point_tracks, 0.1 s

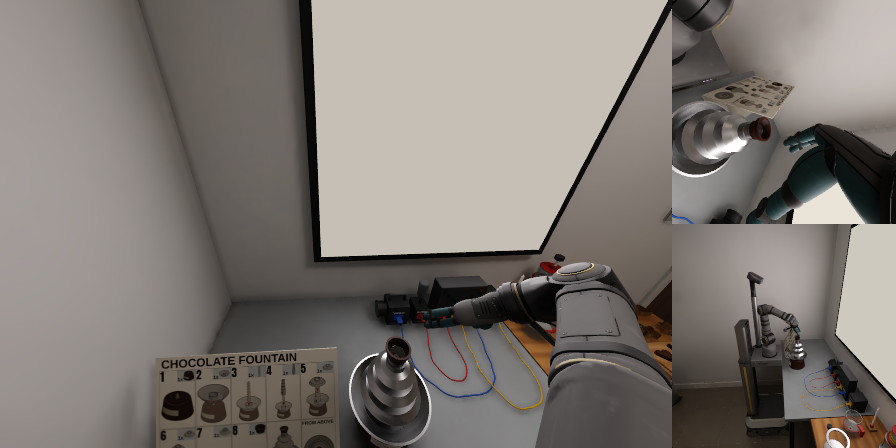R 236 203 457, -4 56 82, -100 -6 -1, 81, tips 13 -11 103, 18 89 104, 3 90 106. Base. Camera 783, 0 -88 -47
0: (486.2, 307.9, 0.358)
1: (475.3, 324.0, 0.457)
2: (426.4, 321.4, 0.456)
3: (0.013, -0.011, 0.103)
4: (0.018, 0.089, 0.104)
5: (0.003, 0.090, 0.106)
base: (0.000, 0.000, 0.000)

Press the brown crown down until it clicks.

0: (492.4, 307.8, 0.358)
1: (480.1, 323.6, 0.458)
2: (431.2, 321.0, 0.457)
4: (0.018, 0.090, 0.104)
5: (0.003, 0.091, 0.105)
